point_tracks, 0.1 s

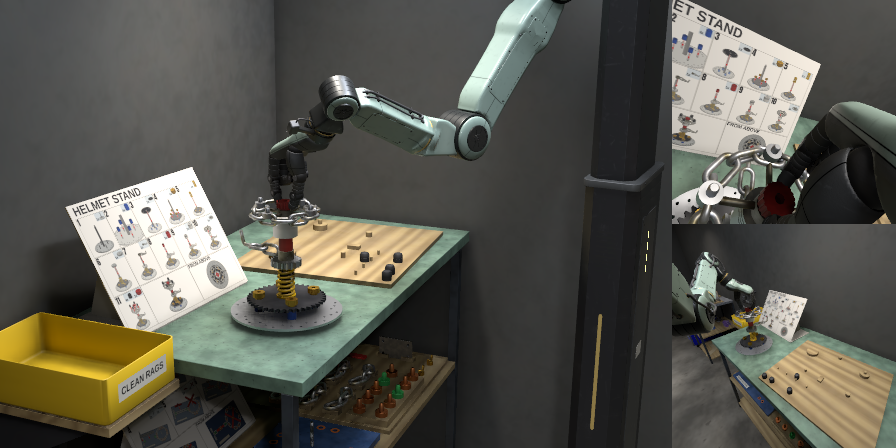R -105 -51 2035, -9 97 24, -61 -25 75, 16, tips 17 31 149, 20 80 150, 8 54 75, -14 51 68. Camera 763, 0 -96 -27
0: (289.2, 141.7, 2.006)
1: (289.6, 200.4, 2.021)
2: (279.6, 196.5, 2.049)
3: (0.017, 0.031, 0.149)
4: (0.020, 0.080, 0.150)
5: (0.008, 0.054, 0.075)
6: (-0.014, 0.051, 0.068)

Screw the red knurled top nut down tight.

0: (288.4, 141.2, 2.006)
1: (288.9, 199.9, 2.022)
2: (279.0, 196.0, 2.049)
3: (0.016, 0.031, 0.149)
4: (0.020, 0.080, 0.149)
